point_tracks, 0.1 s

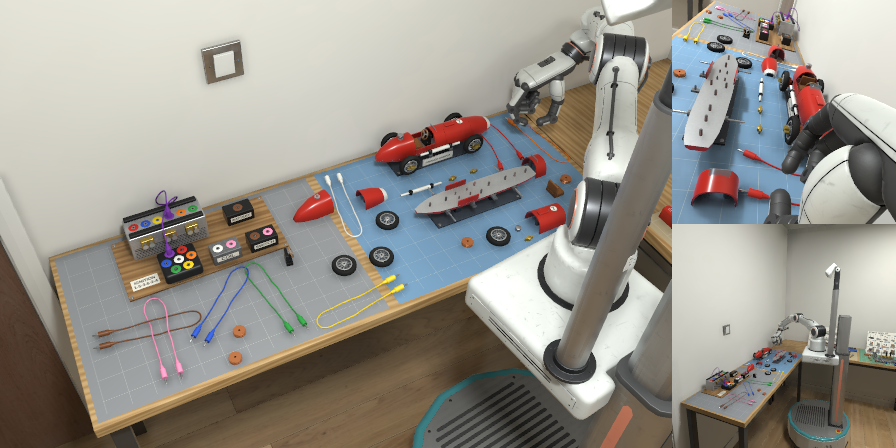R 505 -253 1869, -7 88 47, -99 0 -13, 9, tips 24 45 155, 25 88 156, 9 61 105, -14 57 94, -30 56 85. Base. Camera 1269, -1 -69 -73
0: (539.0, 80.2, 1.813)
1: (535.0, 125.3, 1.871)
2: (524.5, 125.1, 1.867)
3: (0.024, 0.045, 0.155)
4: (0.025, 0.088, 0.156)
5: (0.009, 0.061, 0.105)
6: (-0.014, 0.057, 0.094)
7: (-0.030, 0.056, 0.085)
base: (0.000, 0.000, 0.000)

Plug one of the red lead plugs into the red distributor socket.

0: (525.8, 83.4, 1.820)
1: (528.9, 128.2, 1.873)
2: (518.3, 129.5, 1.870)
5: (0.009, 0.062, 0.105)
6: (-0.015, 0.057, 0.094)
